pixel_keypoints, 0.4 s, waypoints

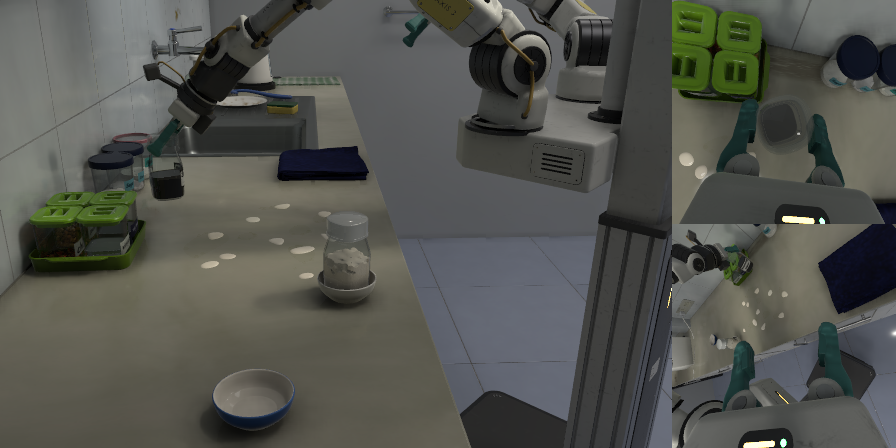R 154 -393 1300, -69 72 -1, 5 6 100, 72. L -305 -143 1113, -65 69 31, 6 -36 93, 55. Camera 426, 0 -93 -36

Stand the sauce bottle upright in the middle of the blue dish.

R613153500575202500572226500 L391291378344375363343390364
